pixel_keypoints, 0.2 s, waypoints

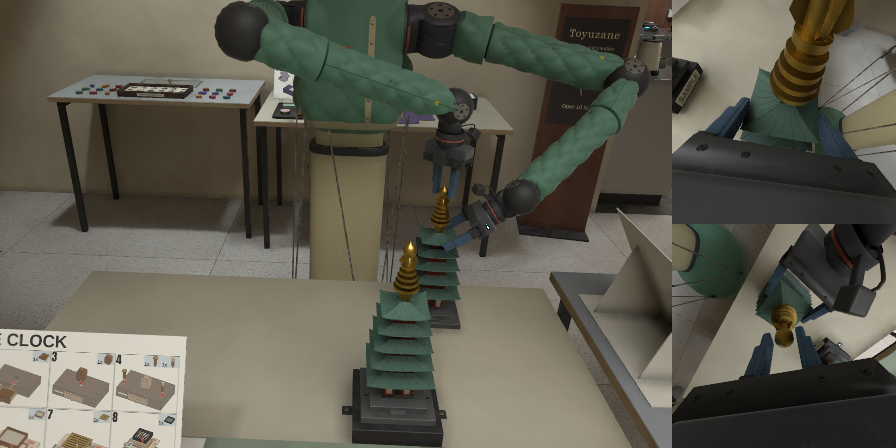R 267 -83 1379, -3 90 43, 75 30 -58, 32. L 283 33 1435, -83 48 28, 5 -43 90, 92. Base. Camera 889, 3 -90 -44

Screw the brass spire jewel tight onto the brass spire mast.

R612379499596446493617450507 L650484500605505498611532503 B500500500
